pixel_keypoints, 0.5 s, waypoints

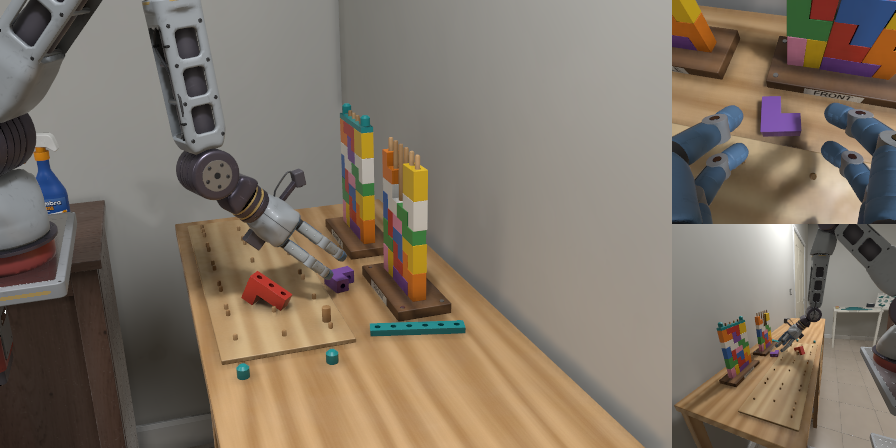R -27 52 1232, 66 52 55, 47 29 -84, 67, tips 19 -41 146, 18 42 147, -18 41 147, -18 -41 147. Camera 1386, -4 -94 -35

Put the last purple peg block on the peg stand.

R451512523489553520511577525t500502500i500497500m500497500r500502500
